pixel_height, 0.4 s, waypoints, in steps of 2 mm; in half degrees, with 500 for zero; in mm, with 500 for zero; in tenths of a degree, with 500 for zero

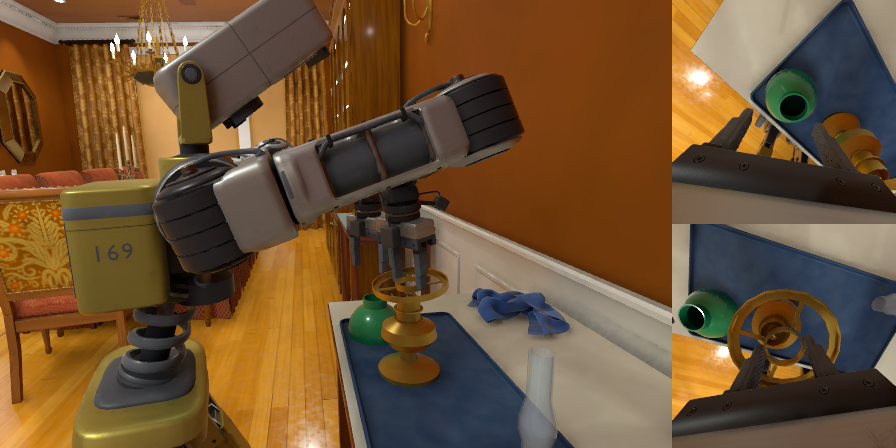R 132 248 746, 11 99 6, 56 -1 -83, 54. L 72 278 962, 1 100 0, 63 -1 -78, 84. Base. Camera 1217, -1 18 98, 100 4 0

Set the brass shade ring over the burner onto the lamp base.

R406279480502501499490 L368263469 B500500500
